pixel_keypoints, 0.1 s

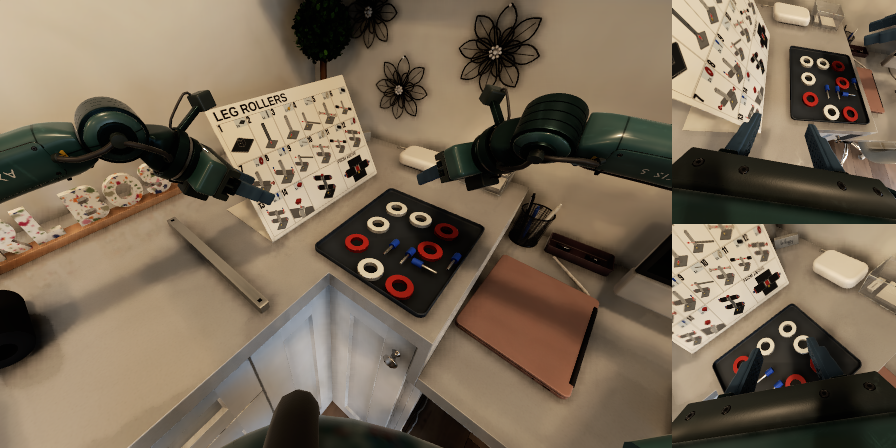R 196 -93 520, -24 8 97, 94 -22 25, 62. L -140 -62 482, 56 22 80, 65 49 -59, 62. Base. Head -7 40. Camera 442, 0 -77 -64

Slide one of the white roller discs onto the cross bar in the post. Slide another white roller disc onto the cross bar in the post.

R649395500583431500619420500 L352405500431461500409432500 B503492482
